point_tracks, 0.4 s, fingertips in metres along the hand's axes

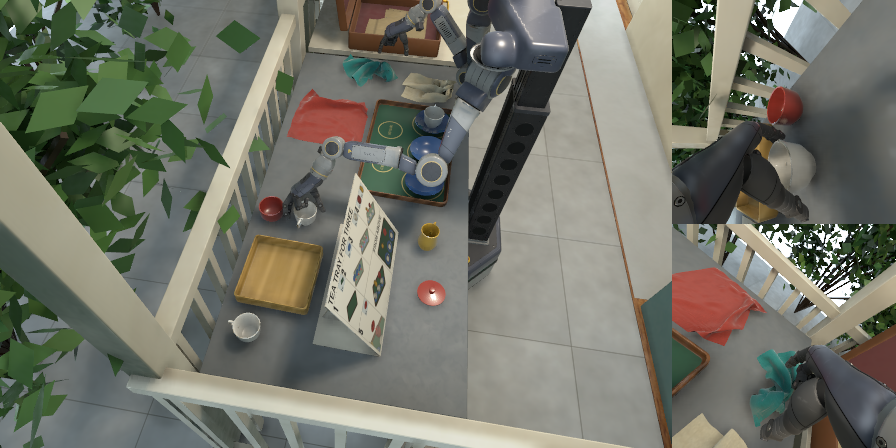R 224 -678 1836, 0 58 82, -99 -13 10, 62, tips 15 -6 124, 15 99 125, 6 44 74, -10 40 66, -21 39 60. L -100 -40 1521, 9 88 46, 98 -16 10, 96, tips 15 10 124, 24 -104 125, 7 -104 126, -10 -40 66, -22 -39 60. Base. Camera 1270, 0 -57 -82
0: (395.1, 22.5, 1.738)
1: (402.4, 51.8, 1.832)
2: (381.6, 49.8, 1.840)
3 thumb: (0.015, -0.006, 0.124)
4 index: (0.015, 0.099, 0.125)
5 middle: (0.006, 0.044, 0.074)
6 ring: (-0.010, 0.040, 0.066)
7 little: (-0.021, 0.039, 0.060)
10: (299.7, 176.6, 1.466)
11: (322.0, 207.9, 1.527)
12: (286.8, 213.4, 1.515)
13 thumb: (0.015, 0.010, 0.124)
14 index: (0.024, -0.104, 0.125)
15 middle: (0.007, -0.104, 0.126)
16 ring: (-0.010, -0.040, 0.066)
17 little: (-0.022, -0.039, 0.060)
base: (0.000, 0.000, 0.000)

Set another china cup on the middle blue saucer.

0: (395.1, 22.5, 1.738)
1: (402.3, 51.8, 1.832)
2: (381.6, 49.7, 1.840)
4 index: (0.015, 0.098, 0.125)
5 middle: (0.006, 0.044, 0.073)
6 ring: (-0.010, 0.040, 0.065)
7 little: (-0.022, 0.039, 0.059)
10: (299.7, 176.6, 1.465)
11: (318.0, 208.6, 1.526)
12: (290.9, 212.8, 1.517)
13 thumb: (0.015, -0.007, 0.124)
14 index: (0.023, -0.088, 0.125)
15 middle: (0.007, -0.089, 0.125)
17 little: (-0.022, -0.040, 0.059)
